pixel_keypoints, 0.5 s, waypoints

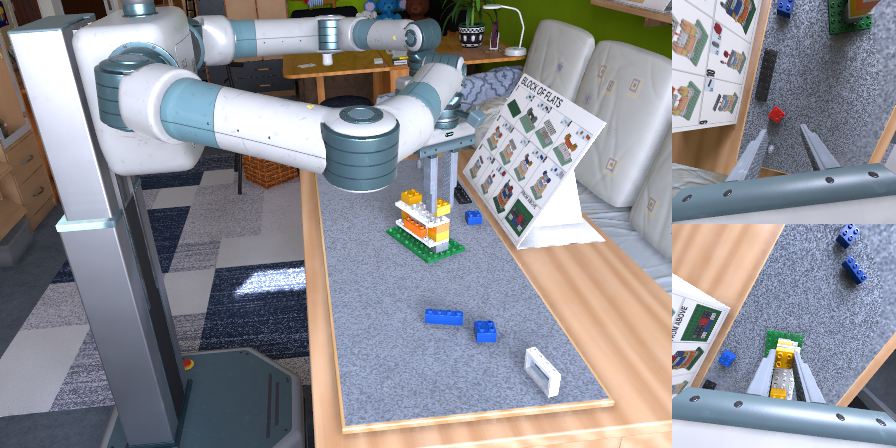R 208 -42 1137, 6 88 46, -88 27 -38, 30. L 222 -218 1460, 7 88 46, -88 27 -39, 59. Base. Camera 630, -6 -88 -47

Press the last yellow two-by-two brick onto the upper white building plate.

R602390504609469502593476506 L584304500572378500596368500 B500500500
